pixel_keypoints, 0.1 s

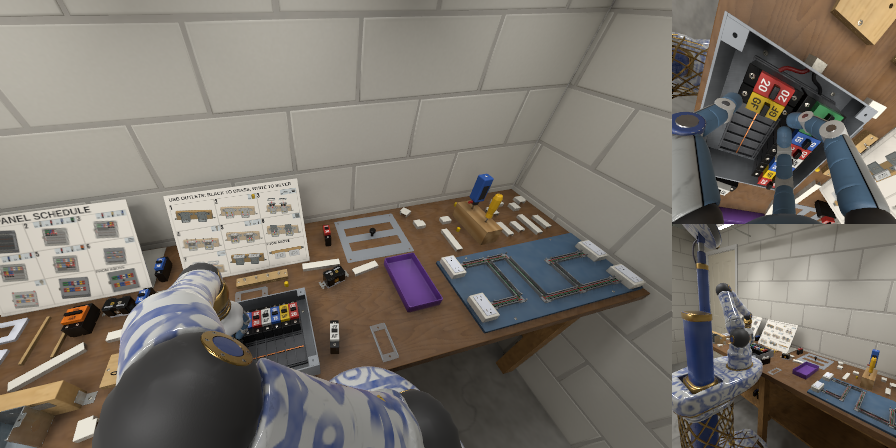R -254 285 645, -4 71 71, -25 -69 68, 40, tips 0 -60 147, 10 6 147, -10 6 147. Base. Camera 1624, 0 -74 -67

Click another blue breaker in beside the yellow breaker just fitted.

R384634496398688492398647500t500500500i500500500m500500500
